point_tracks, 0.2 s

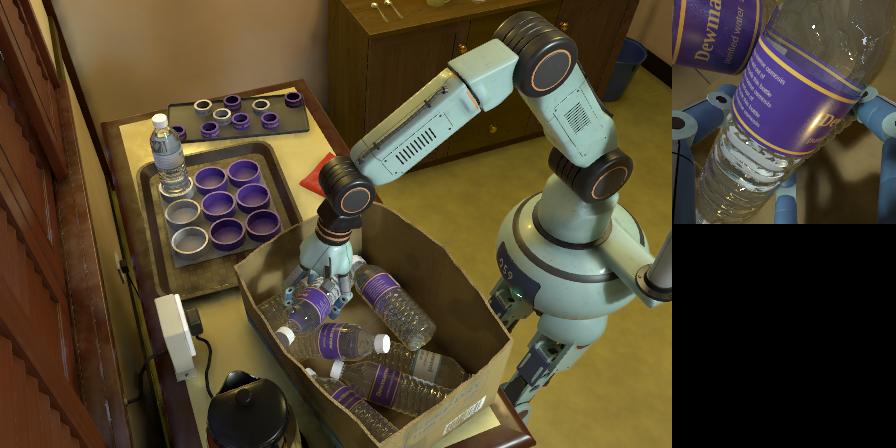R -41 134 1132, -23 77 59, -85 -46 27, 74, tips 0 -45 152, 38 23 148, -39 25 147. Base. Camera 1021, 0 -69 -73
0: (327.1, 247.3, 1.061)
1: (334.2, 309.6, 1.119)
2: (290.8, 284.1, 1.145)
3: (0.000, -0.045, 0.152)
4: (0.038, 0.023, 0.148)
5: (-0.039, 0.025, 0.147)
base: (0.000, 0.000, 0.000)

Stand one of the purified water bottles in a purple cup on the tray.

0: (325.8, 247.5, 1.062)
1: (329.1, 307.6, 1.122)
2: (293.1, 286.2, 1.143)
3: (0.000, -0.025, 0.150)
4: (0.032, 0.014, 0.146)
5: (-0.027, 0.004, 0.143)
